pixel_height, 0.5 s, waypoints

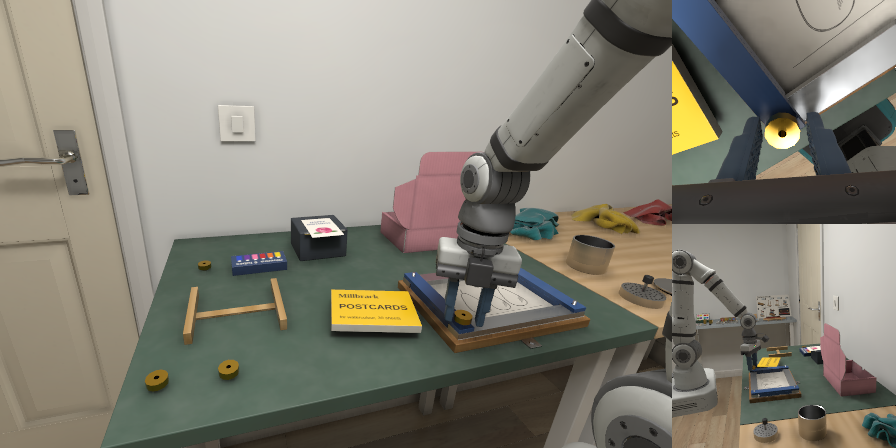R 220 321 460, 0 100 1, 97 0 -25, 36. Camera 376, 1 35 94, 100 -4 0

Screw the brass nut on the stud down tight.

R463314055500531500480
